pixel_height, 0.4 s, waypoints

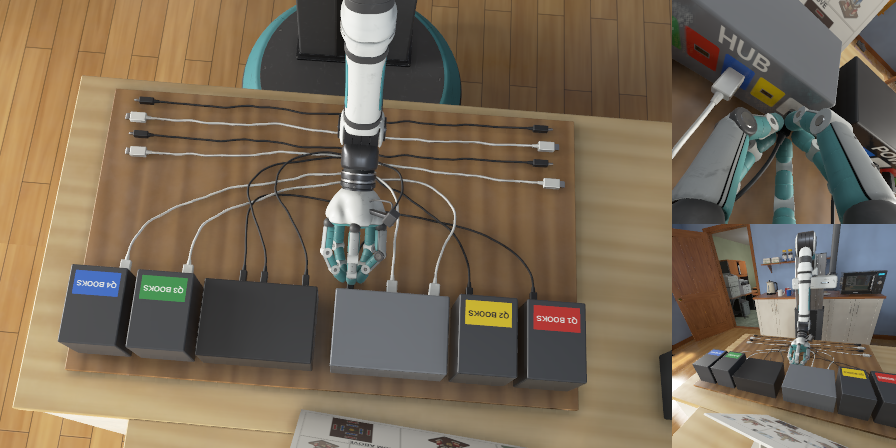R 30 1354 358, -6 50 -86, -94 27 22, 16, tips 0 -15 147, 15 -5 147, 10 13 147, -10 13 147, -16 -5 147. Base. Camera 1412, 0 95 31, 100 0 0

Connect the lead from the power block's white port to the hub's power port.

R351273058500500500484t500512494i484505491m491487492r510486491l516506492 B500500500
